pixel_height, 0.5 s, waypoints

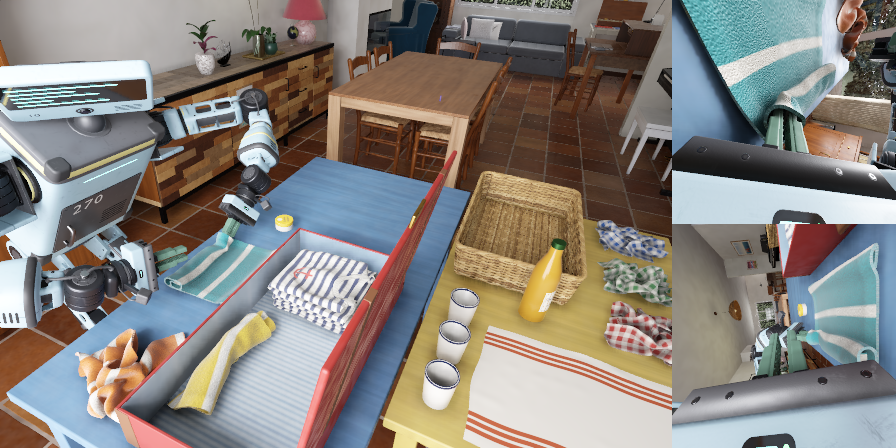R -336 598 781, 65 12 75, 2 99 -17, 11. L -294 709 1002, -36 60 -72, -59 -74 -33, 5. Base. Camera 740, 2 54 84, 100 -4 0

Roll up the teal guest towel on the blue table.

R171259116440469440500 L224238031500500500495 B500500500
